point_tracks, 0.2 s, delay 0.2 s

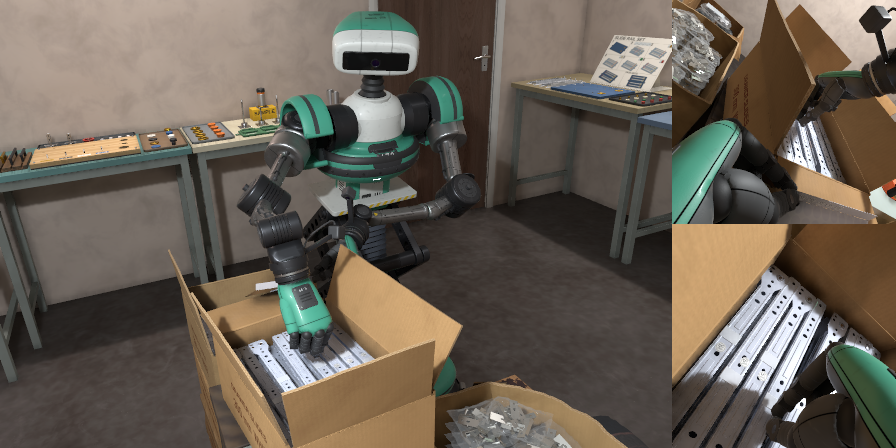R -39 218 969, -6 80 59, 50 54 -68, 0, tips 15 37 125, 16 54 126, 6 45 64, -10 41 57, -22 42 52. L -40 110 1157, -79 46 -41, -59 -39 70, 0, tips 15 -43 124, 17 -52 126, 7 -45 63, -10 -43 56, -22 -42 51. Base. Camera 1483, -5 -92 -40
0: (315.1, 297.9, 0.898)
1: (310.0, 343.6, 0.976)
2: (315.4, 351.5, 0.963)
3: (0.015, 0.037, 0.125)
4: (0.016, 0.054, 0.126)
5: (0.006, 0.045, 0.064)
6: (-0.010, 0.041, 0.057)
7: (-0.022, 0.042, 0.052)
10: (360.0, 248.6, 1.206)
11: (313.0, 273.7, 1.164)
12: (318.5, 278.1, 1.150)
13: (0.015, -0.043, 0.124)
14: (0.017, -0.052, 0.126)
15: (0.007, -0.045, 0.063)
16: (-0.010, -0.043, 0.056)
17: (-0.022, -0.042, 0.051)
base: (0.000, 0.000, 0.000)

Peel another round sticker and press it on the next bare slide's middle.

0: (315.5, 297.8, 0.899)
1: (308.4, 340.9, 0.981)
2: (317.7, 354.5, 0.958)
3: (0.015, 0.025, 0.124)
4: (0.015, 0.068, 0.125)
5: (0.006, 0.043, 0.073)
6: (-0.010, 0.040, 0.062)
7: (-0.021, 0.039, 0.059)
10: (359.9, 248.4, 1.206)
11: (312.9, 273.6, 1.164)
12: (318.4, 278.0, 1.150)
13: (0.018, -0.067, 0.113)
14: (0.022, -0.025, 0.112)
16: (-0.011, -0.042, 0.056)
17: (-0.021, -0.042, 0.051)
